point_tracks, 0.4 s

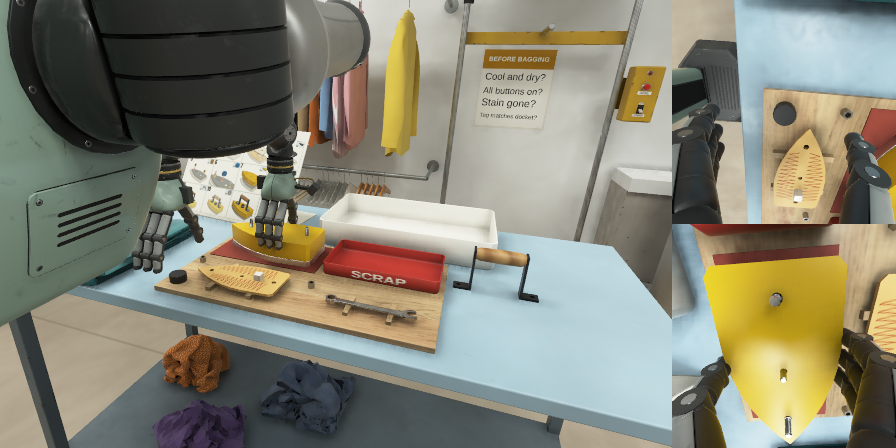R -129 19 931, -3 94 34, -32 32 -89, 107, tips 0 -64 146, 23 62 147, 0 61 147, -23 58 147. L -325 50 790, -1 94 33, 32 -31 90, 126, tips 0 76 145, 23 -74 147, 0 -74 147, -23 -74 146. Base. Camera 417, 3 -94 -35
0: (279.7, 181.6, 0.890)
1: (291.9, 222.4, 0.988)
2: (268.3, 240.4, 0.874)
3: (0.000, -0.064, 0.146)
4: (0.023, 0.062, 0.147)
5: (0.000, 0.061, 0.147)
6: (-0.023, 0.058, 0.147)
10: (166.4, 189.7, 0.751)
11: (197.0, 235.5, 0.856)
12: (146.9, 261.9, 0.725)
13: (0.000, 0.076, 0.145)
14: (0.023, -0.074, 0.147)
15: (0.000, -0.074, 0.147)
16: (-0.023, -0.074, 0.146)
base: (0.000, 0.000, 0.000)

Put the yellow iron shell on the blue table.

0: (279.5, 176.7, 0.885)
1: (290.6, 219.0, 0.977)
2: (269.8, 234.5, 0.877)
3: (0.000, -0.027, 0.146)
4: (0.023, 0.041, 0.149)
5: (0.000, 0.039, 0.148)
6: (-0.023, 0.035, 0.147)
10: (166.3, 189.7, 0.751)
11: (196.9, 235.5, 0.856)
12: (146.9, 261.9, 0.724)
16: (-0.023, -0.075, 0.147)
